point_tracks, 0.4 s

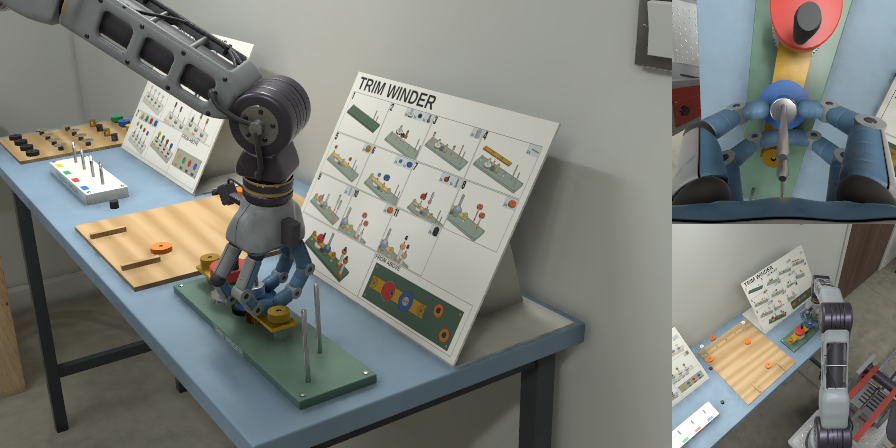R -91 100 1100, -7 89 46, 72 -27 64, 26, tips 18 -22 131, 18 20 131, -18 10 131, -18 -10 131. Base. Camera 1335, -4 -94 -35
0: (265.9, 217.4, 1.044)
1: (248.4, 308.5, 1.085)
2: (276.7, 296.3, 1.114)
3: (0.018, -0.022, 0.131)
4: (0.018, 0.020, 0.131)
5: (-0.018, 0.010, 0.131)
6: (-0.018, -0.010, 0.131)
base: (0.000, 0.000, 0.000)

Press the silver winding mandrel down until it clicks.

0: (265.8, 217.5, 1.044)
1: (251.7, 307.1, 1.088)
2: (273.4, 297.8, 1.111)
3: (0.018, -0.013, 0.127)
4: (0.018, 0.010, 0.126)
5: (-0.018, 0.000, 0.125)
6: (-0.018, 0.000, 0.125)
